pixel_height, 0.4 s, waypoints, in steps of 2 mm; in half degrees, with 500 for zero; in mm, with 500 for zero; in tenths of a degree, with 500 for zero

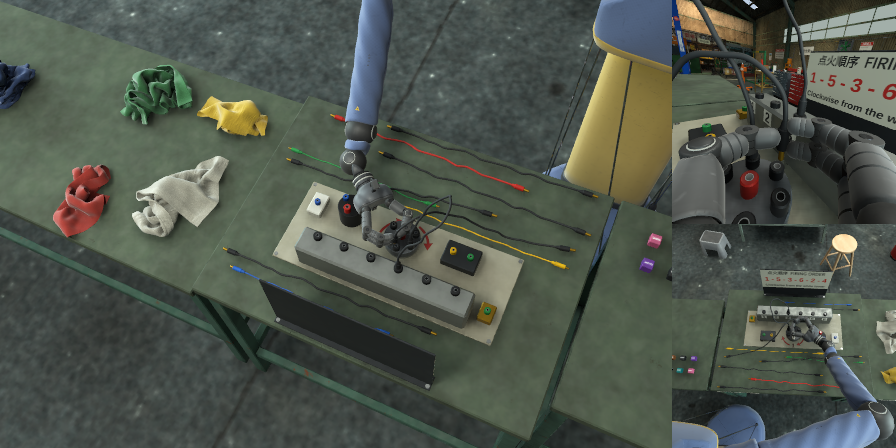R 5 1643 818, 42 10 -90, -91 -5 -42, 6, tips 0 -16 158, 15 13 161, -15 14 160. Base. Camera 2623, -8 88 47, 100 9 0

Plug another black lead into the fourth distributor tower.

R395238488499500499494t500509495i500492496m500492496 B500500500
